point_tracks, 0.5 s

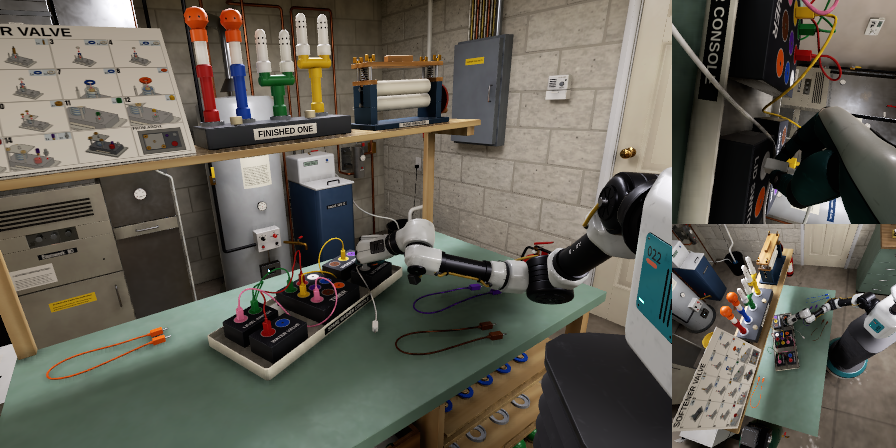R 85 113 1107, -9 34 94, -99 4 -11, 0, tips 15 36 123, 16 59 126, 7 45 62, -10 43 56, -22 41 51. Base. Camera 547, -6 -94 -32
0: (371.9, 250.8, 0.995)
1: (367.7, 261.7, 1.108)
2: (360.9, 262.0, 1.106)
3: (0.015, 0.036, 0.123)
4: (0.016, 0.059, 0.126)
5: (0.007, 0.045, 0.062)
6: (-0.010, 0.043, 0.056)
7: (-0.022, 0.041, 0.051)
base: (0.000, 0.000, 0.000)

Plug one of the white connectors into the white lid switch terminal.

0: (372.1, 250.4, 0.994)
1: (369.3, 261.2, 1.108)
2: (359.9, 261.6, 1.105)
3: (0.015, 0.030, 0.124)
4: (0.016, 0.064, 0.126)
5: (0.007, 0.045, 0.063)
7: (-0.021, 0.042, 0.051)
